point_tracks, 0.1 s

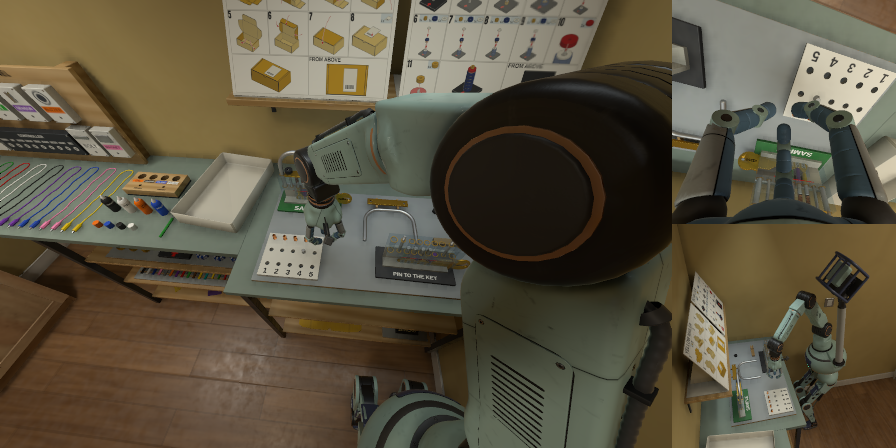R -31 34 628, 1 60 80, -94 -27 21, 22, tips 0 -19 147, 16 9 147, -17 9 146. Base. Camera 665, 0 -60 -80
0: (321.4, 207.2, 0.532)
1: (330.8, 237.3, 0.624)
2: (316.9, 233.1, 0.633)
3: (0.000, -0.019, 0.147)
4: (0.016, 0.009, 0.147)
5: (-0.017, 0.009, 0.146)
base: (0.000, 0.000, 0.000)

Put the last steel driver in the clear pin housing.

0: (303.6, 213.3, 0.566)
1: (314.7, 240.9, 0.659)
2: (301.6, 237.1, 0.666)
5: (-0.016, 0.009, 0.147)
